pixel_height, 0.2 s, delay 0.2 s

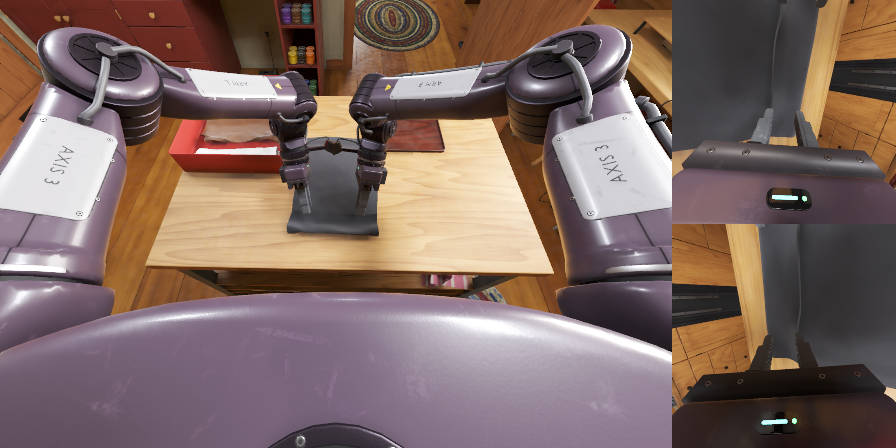R 65 550 336, -14 84 -53, -1 54 84, 31. L -78 552 343, 14 84 -53, 1 -53 -85, 31. Base. Head 0 63. Camera 604, 0 89 46, 100 0 0

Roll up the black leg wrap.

R360207069526500500504 L305205067526500500505 B500500500 E500500
